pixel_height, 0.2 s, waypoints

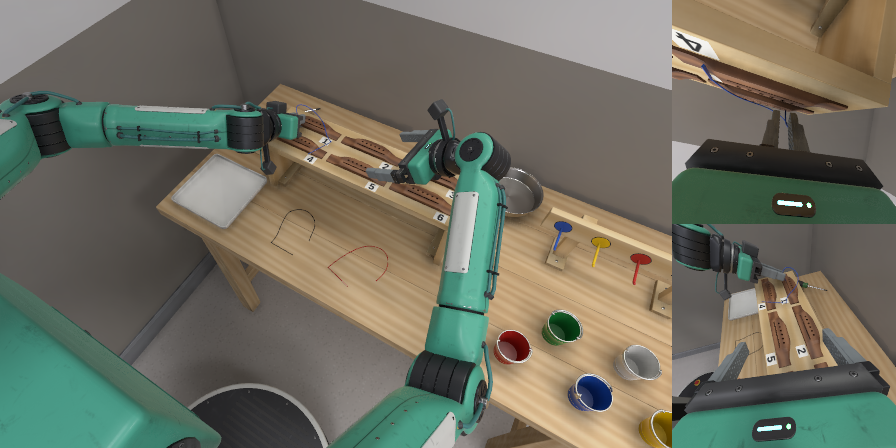R 92 622 565, -66 52 54, 63 -2 78, 110. L -115 676 737, 39 54 74, -91 11 40, 13. Camera 871, -3 84 54, 100 3 0

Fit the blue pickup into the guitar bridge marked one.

R389154250 L292119202500500500500
